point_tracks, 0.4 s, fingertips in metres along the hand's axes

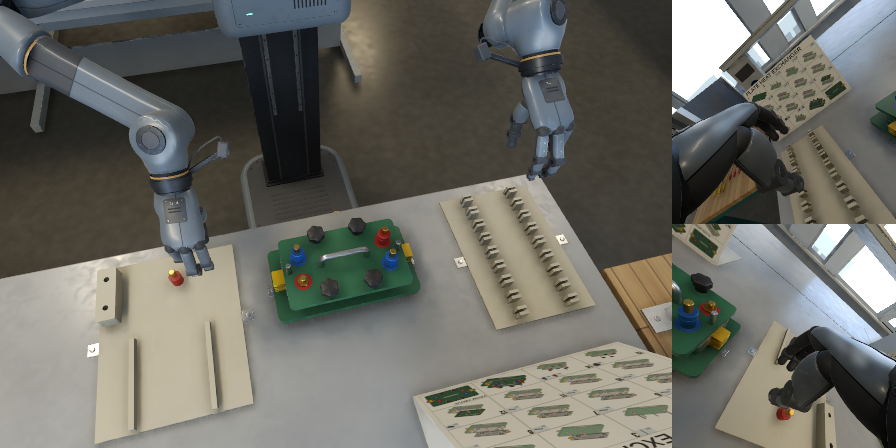R -241 50 759, -2 51 86, 16 85 -50, 39, tips 17 19 124, 26 74 125, 6 75 125, -13 40 66. L 333 -120 736, 3 66 75, -25 -72 64, 67, tips 16 -5 124, 27 -88 125, 6 -88 125, -13 -40 67. Base. Camera 803, 2 -52 -86
0: (183.2, 215.4, 0.656)
1: (202.5, 236.4, 0.774)
2: (202.6, 264.8, 0.744)
3 thumb: (0.017, 0.019, 0.124)
4 index: (0.026, 0.074, 0.125)
5 middle: (0.006, 0.075, 0.125)
6 ring: (-0.013, 0.040, 0.066)
10: (548.4, 94.6, 0.646)
11: (511.3, 140.4, 0.764)
12: (537.9, 171.1, 0.708)
13 thumb: (0.016, -0.005, 0.124)
14 index: (0.027, -0.088, 0.125)
15 middle: (0.006, -0.088, 0.125)
16 ring: (-0.013, -0.040, 0.067)
base: (0.000, 0.000, 0.000)

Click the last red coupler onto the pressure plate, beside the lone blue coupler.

0: (145.1, 232.4, 0.688)
1: (170.0, 249.9, 0.806)
2: (166.0, 278.0, 0.776)
10: (548.4, 94.7, 0.645)
11: (511.3, 140.5, 0.764)
12: (537.9, 171.2, 0.708)
13 thumb: (0.017, -0.005, 0.124)
